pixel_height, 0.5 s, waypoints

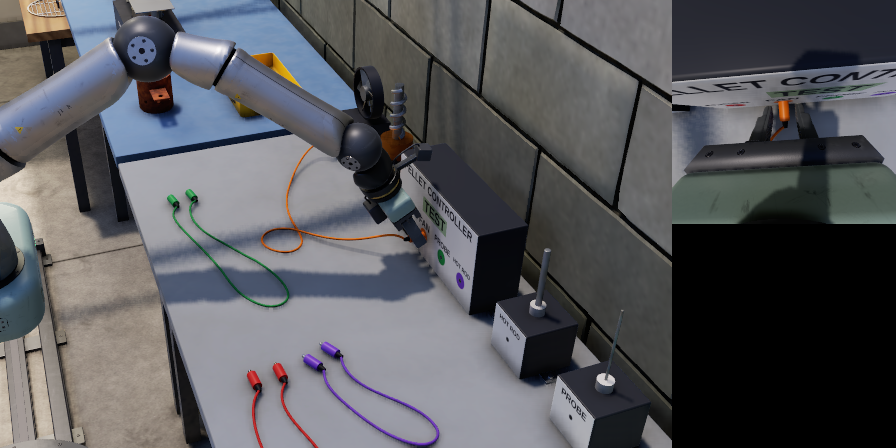R 143 871 1272, 46 87 17, 36 0 -93, 32. Base. Camera 925, 0 56 83, 100 -1 0

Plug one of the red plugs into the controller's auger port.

R393221099500474500500 B500500500
